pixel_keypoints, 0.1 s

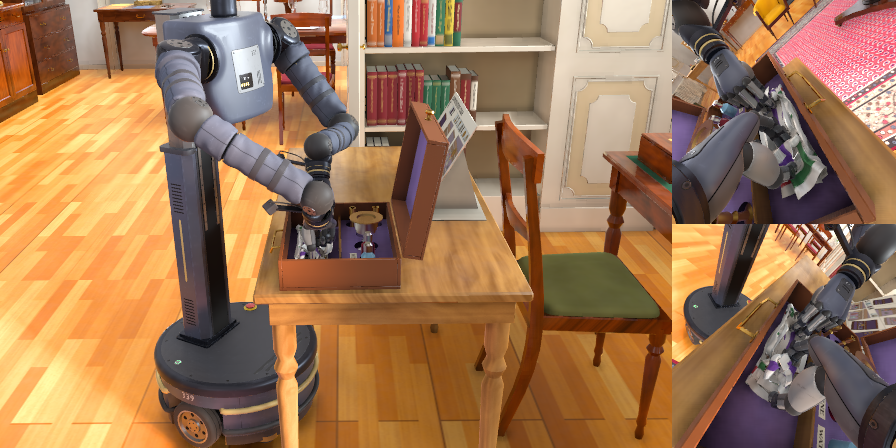R -54 80 1651, 2 91 42, -1 -42 91, 45, tips 15 17 124, 24 77 125, 6 77 125, -10 40 66, -22 39 60. L -58 21 1789, 1 92 39, -1 -39 92, 33, tips 15 -25 124, 24 -75 125, 6 -72 125, -10 -41 62, -21 -40 56. Base. Camera 742, -2 -92 -39

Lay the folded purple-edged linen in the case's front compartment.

R475479501476557502476540498t500504500i500496500m500496500r500500500l500500500 L475445500477506498476516502t500499500i500500500m500501500r500500500l500501501 B500500500
